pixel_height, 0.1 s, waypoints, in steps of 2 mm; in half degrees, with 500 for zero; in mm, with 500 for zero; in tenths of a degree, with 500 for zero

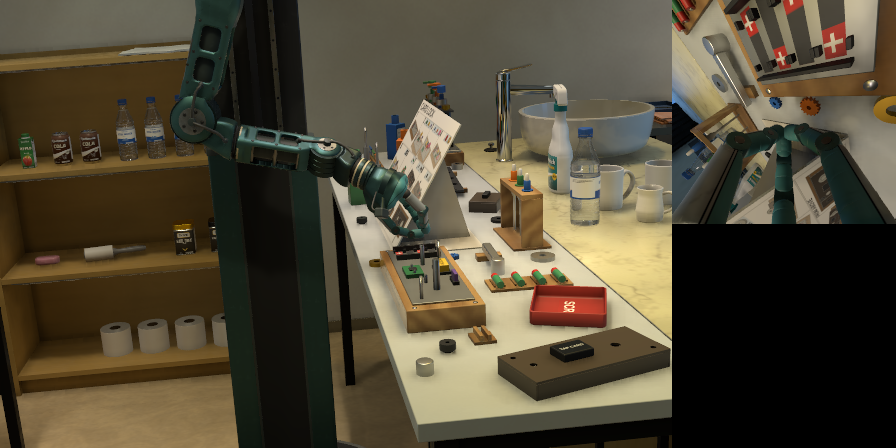R 139 484 1718, 60 78 19, -63 32 71, 0, tips 0 -8 153, 7 4 153, -7 4 153. Base. Camera 1373, -2 26 97, 100 7 0

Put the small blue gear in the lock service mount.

R420237434500500501501t500505498i494497497m505497497 B501500499
